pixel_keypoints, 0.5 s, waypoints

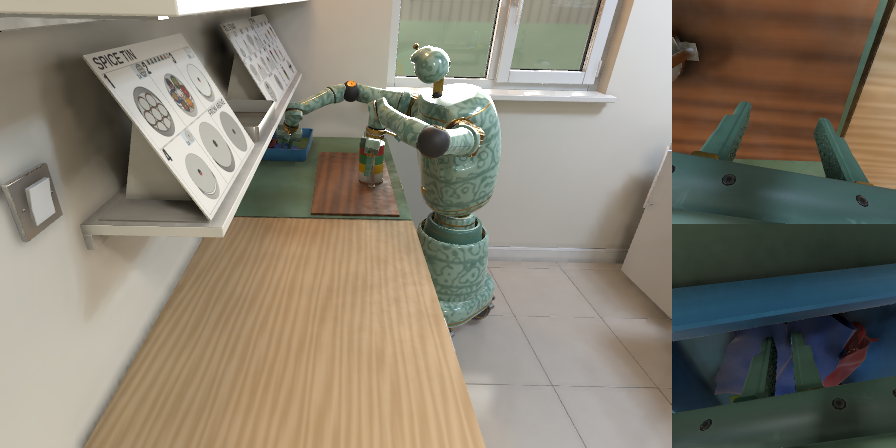R -235 -347 1992, -25 65 72, -96 -10 -25, 16. L 115 -195 1525, -15 88 45, -17 42 -89, 64. Base. Camera 676, 2 -88 -47

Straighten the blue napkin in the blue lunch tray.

R462349502455382494448377493 L537369500530423500532412500 B500500500
